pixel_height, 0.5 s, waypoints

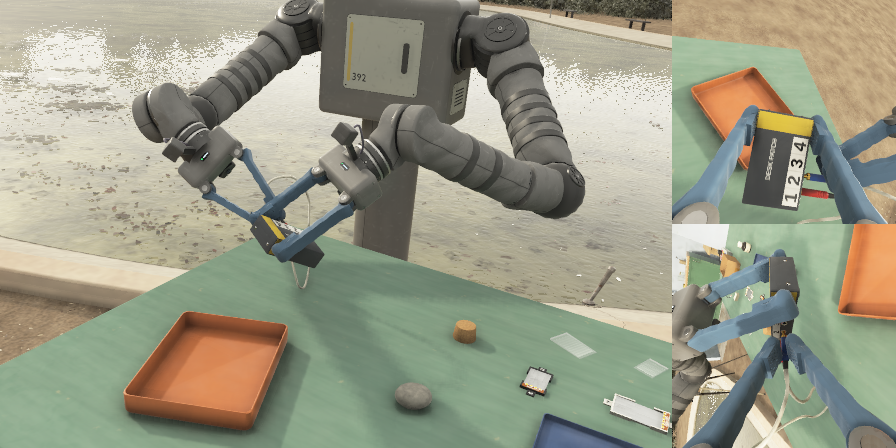R -79 354 853, 75 53 -39, -64 74 -21, 6. L -71 347 777, -76 56 -33, -53 -25 81, 59. Camera 533, 2 39 92, 100 -6 0

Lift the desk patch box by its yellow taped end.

R271215180502503503509 L271232188501500500490
